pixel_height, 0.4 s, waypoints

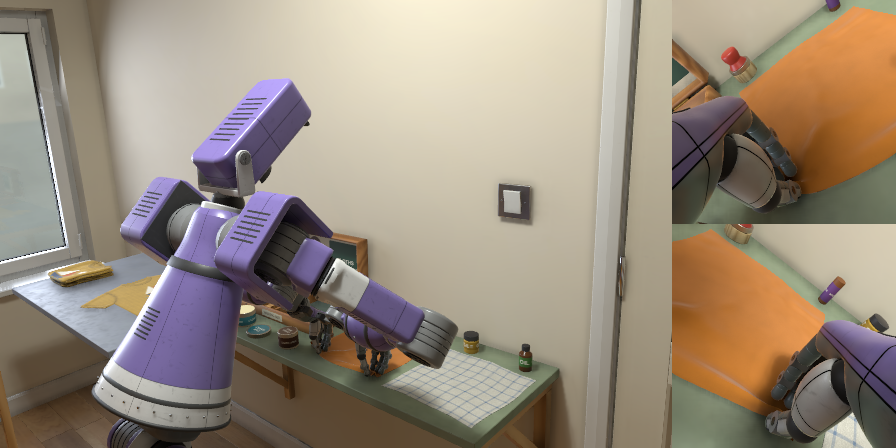R 47 715 1316, -1 100 0, 69 0 73, 12, tips 15 29 125, 21 57 125, 4 56 125, -12 51 122. L -84 715 1445, -1 100 -1, -69 -1 -72, 4, tips 16 -36 124, 21 -56 125, 4 -54 125, -12 -52 122. Base. Camera 730, -2 24 97, 100 6 0

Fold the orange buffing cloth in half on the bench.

R372367012500500499488t500508499i500493500m500494500r500496500 L321348012500500500496t500491500i501506500m500508500r500504500 B500500500
